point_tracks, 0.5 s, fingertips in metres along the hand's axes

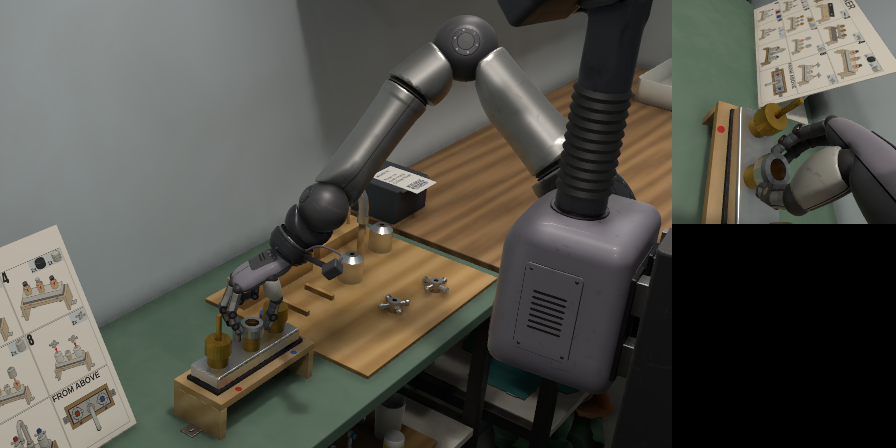R -120 143 1486, -7 89 44, -97 4 -23, 28, tips 12 19 104, 20 59 105, 5 59 105, -8 34 49. Base. Camera 928, 7 -89 -45
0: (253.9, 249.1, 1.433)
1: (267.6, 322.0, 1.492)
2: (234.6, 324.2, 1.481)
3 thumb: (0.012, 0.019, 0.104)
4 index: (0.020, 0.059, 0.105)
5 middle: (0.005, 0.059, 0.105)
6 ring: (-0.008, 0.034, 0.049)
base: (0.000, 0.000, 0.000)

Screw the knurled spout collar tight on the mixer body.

0: (254.5, 247.5, 1.433)
1: (256.5, 327.1, 1.474)
2: (246.5, 315.9, 1.499)
3 thumb: (0.015, 0.038, 0.099)
4 index: (0.019, 0.050, 0.103)
5 middle: (0.005, 0.051, 0.102)
6 ring: (-0.009, 0.036, 0.047)
